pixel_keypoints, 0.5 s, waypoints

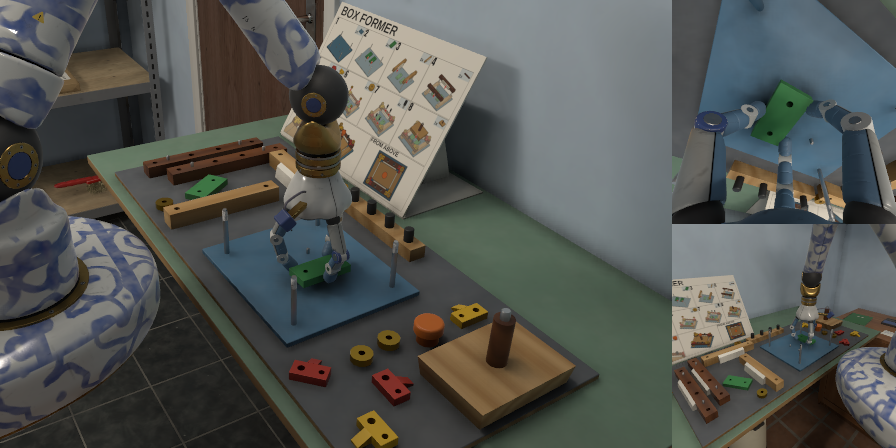R -27 54 1006, -2 86 51, -55 -44 71, 52, tips 0 -32 147, 30 19 148, -30 19 148. Base. Camera 609, 3 -86 -51

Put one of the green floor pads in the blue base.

R482455502491578508471549497t500514495i495490498m505490498 B500500500
